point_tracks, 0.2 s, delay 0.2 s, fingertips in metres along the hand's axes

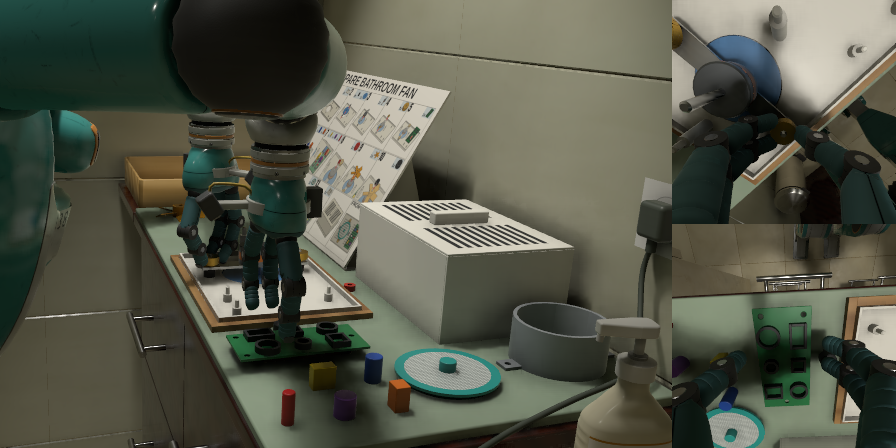R -66 91 819, -6 97 25, -36 -26 90, 73, tips 0 -46 145, 12 45 147, -12 45 147. L -172 39 1049, -5 97 25, -49 19 -85, 14, tips 0 18 145, 12 -14 146, -12 -13 146. Base. Camera 362, 6 -97 -25
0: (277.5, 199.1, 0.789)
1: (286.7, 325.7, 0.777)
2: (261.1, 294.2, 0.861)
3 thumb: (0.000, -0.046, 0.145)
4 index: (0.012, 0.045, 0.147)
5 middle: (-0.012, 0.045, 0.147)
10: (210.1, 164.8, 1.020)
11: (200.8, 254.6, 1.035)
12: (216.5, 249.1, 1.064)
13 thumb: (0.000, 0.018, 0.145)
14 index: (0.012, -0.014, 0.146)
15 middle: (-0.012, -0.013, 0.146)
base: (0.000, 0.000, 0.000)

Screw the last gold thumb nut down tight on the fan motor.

0: (277.4, 199.1, 0.789)
1: (286.7, 325.8, 0.777)
2: (261.0, 294.1, 0.861)
10: (210.0, 164.0, 1.019)
11: (201.9, 254.3, 1.033)
12: (215.4, 248.0, 1.065)
13 thumb: (0.000, 0.020, 0.145)
14 index: (0.012, -0.015, 0.146)
15 middle: (-0.012, -0.016, 0.146)
